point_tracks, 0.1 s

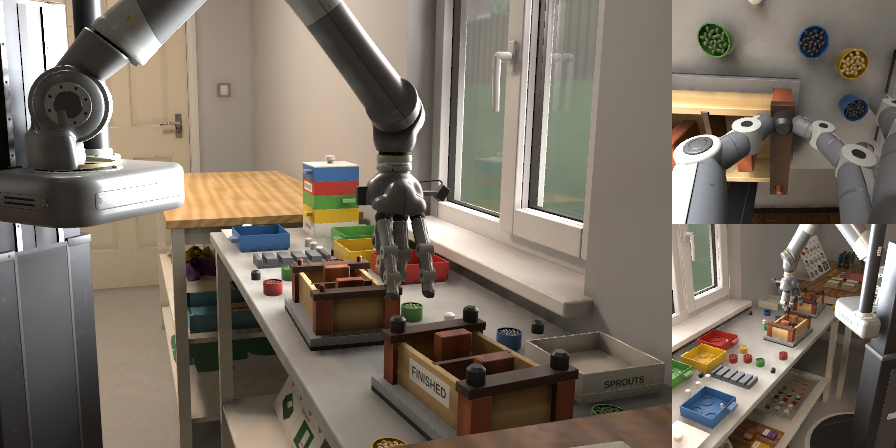R 95 85 1163, -1 99 17, 25 16 -96, 17, tips 0 -23 175, 30 94 176, 0 17 178, -30 95 176. Base. Camera 1176, 0 -98 -18
0: (392.1, 203.1, 1.144)
1: (387.1, 269.8, 1.181)
2: (394.0, 274.8, 1.146)
3: (0.000, -0.023, 0.175)
4: (0.030, 0.094, 0.176)
5: (0.000, 0.017, 0.178)
6: (-0.030, 0.095, 0.176)
base: (0.000, 0.000, 0.000)

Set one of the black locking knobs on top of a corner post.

0: (392.2, 203.9, 1.144)
1: (386.8, 270.3, 1.183)
2: (394.4, 275.7, 1.144)
3: (0.000, -0.025, 0.175)
4: (0.030, 0.095, 0.175)
5: (0.000, 0.019, 0.178)
